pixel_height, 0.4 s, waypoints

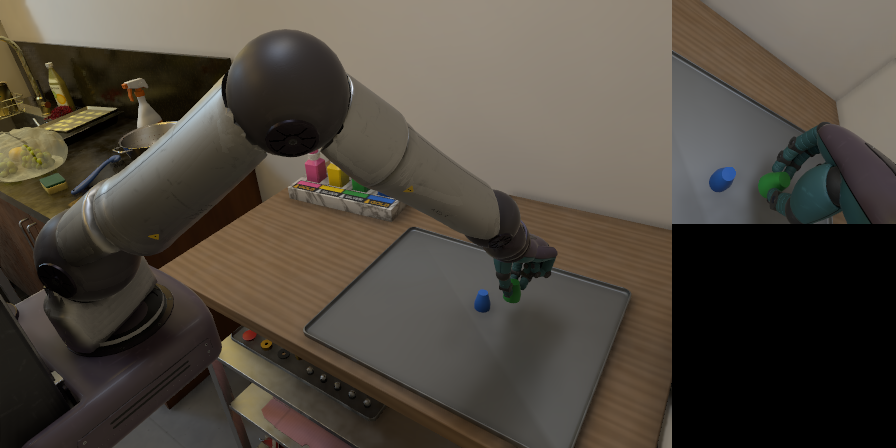R 243 547 623, 3 100 3, 73 -5 68, 15, tips 16 31 124, 23 61 125, 6 60 125, -9 40 58, -21 40 53. Base. Camera 627, -6 53 85, 99 11 0

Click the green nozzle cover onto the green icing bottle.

R467238108500494500485t501520493i499490497m499489496r499501499l500501500 B500500500
